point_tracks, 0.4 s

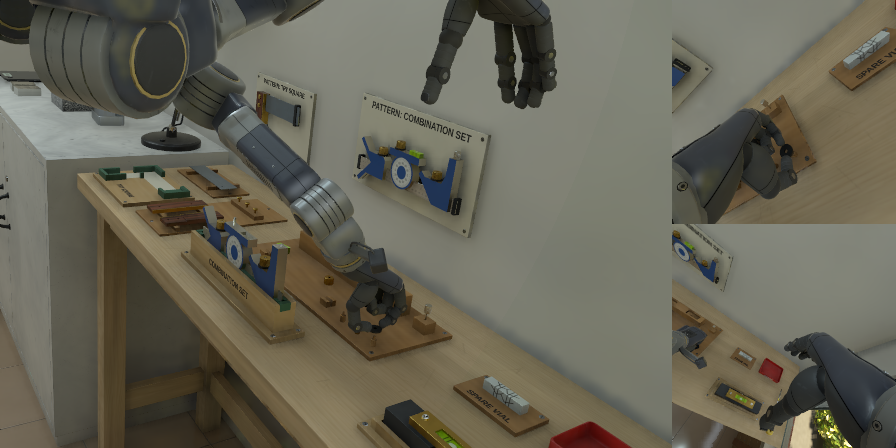R 139 -132 675, -12 93 34, 82 -10 56, 96, tips 15 -12 123, 21 106 124, 4 106 125, -13 107 122, -28 104 102. L 58 166 1047, -12 93 35, -82 10 -56, 8, tips 18 -30 106, 18 -62 107, 6 -44 71, -10 -40 62, -21 -39 56. Base. Camera 534, 12 -93 -34
0: (498.1, -35.4, 0.634)
1: (430.9, 90.9, 0.642)
2: (512.4, 92.1, 0.707)
3: (0.015, -0.012, 0.123)
4: (0.021, 0.106, 0.124)
5: (0.004, 0.106, 0.125)
6: (-0.013, 0.107, 0.122)
7: (-0.028, 0.104, 0.102)
10: (383.2, 259.4, 1.005)
11: (365.1, 331.3, 1.039)
12: (379.1, 327.9, 1.054)
13: (0.018, -0.030, 0.106)
14: (0.018, -0.062, 0.107)
15: (0.006, -0.044, 0.071)
16: (-0.010, -0.040, 0.062)
17: (-0.021, -0.039, 0.056)
base: (0.000, 0.000, 0.000)

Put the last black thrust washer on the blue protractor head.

0: (497.9, -35.6, 0.633)
1: (430.7, 90.7, 0.642)
2: (512.2, 91.9, 0.707)
10: (374.9, 205.0, 0.993)
11: (357.9, 279.3, 1.028)
12: (370.0, 277.1, 1.041)
13: (0.018, -0.032, 0.105)
14: (0.019, -0.058, 0.105)
15: (0.006, -0.044, 0.066)
16: (-0.010, -0.041, 0.058)
17: (-0.021, -0.040, 0.053)
